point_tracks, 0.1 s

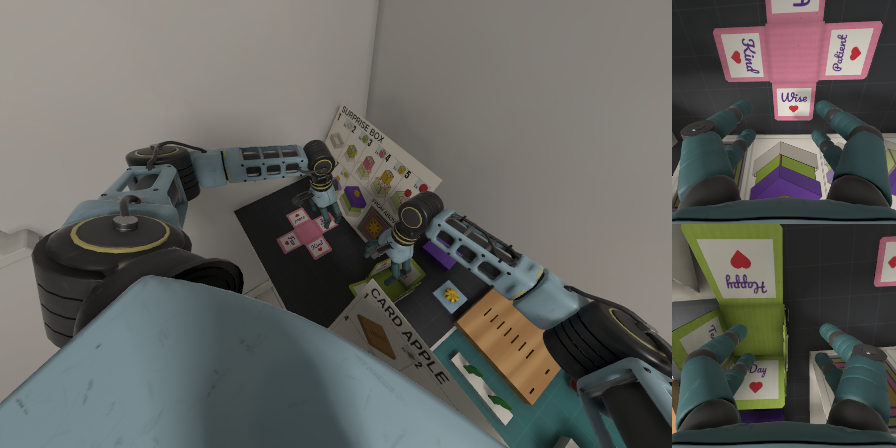R 128 112 618, -19 63 76, -52 -72 46, 75, tips 19 -46 132, 19 46 132, -19 45 132, -19 -43 132. L -35 -33 722, 3 56 83, -51 -70 50, 66, tips 19 41 131, 19 -41 131, -19 -41 131, -19 41 131. Base. Camera 664, 0 -54 -84
0: (399.2, 238.7, 0.527)
1: (392.3, 278.1, 0.595)
2: (371.0, 250.2, 0.640)
3: (0.019, -0.046, 0.132)
4: (0.019, 0.046, 0.132)
5: (-0.019, 0.045, 0.132)
6: (-0.019, -0.043, 0.132)
10: (321.1, 186.9, 0.622)
11: (317.9, 204.0, 0.743)
12: (330.9, 222.0, 0.700)
13: (0.019, 0.041, 0.131)
14: (0.019, -0.041, 0.131)
15: (-0.019, -0.041, 0.131)
16: (-0.019, 0.041, 0.131)
base: (0.000, 0.000, 0.000)

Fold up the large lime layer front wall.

0: (407.9, 230.0, 0.505)
1: (403.2, 278.4, 0.563)
2: (372.5, 238.9, 0.625)
3: (0.019, -0.066, 0.131)
4: (0.019, 0.066, 0.131)
5: (-0.019, 0.066, 0.131)
6: (-0.019, -0.066, 0.131)
10: (321.0, 183.7, 0.627)
11: (316.3, 200.4, 0.747)
12: (330.0, 218.3, 0.709)
14: (0.019, -0.042, 0.132)
15: (-0.019, -0.042, 0.131)
